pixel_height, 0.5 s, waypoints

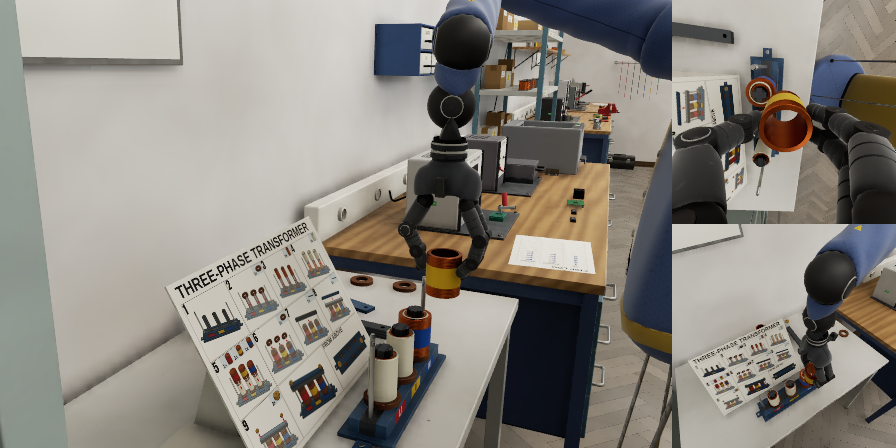R 188 327 980, 1 100 0, 91 -1 -41, 50, tips 0 -37 176, 15 36 178, -15 36 178. Base. Camera 551, 0 26 97, 100 -1 0

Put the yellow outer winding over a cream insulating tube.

R400288192499500500484t500515496i500488497m500488497 B500500500
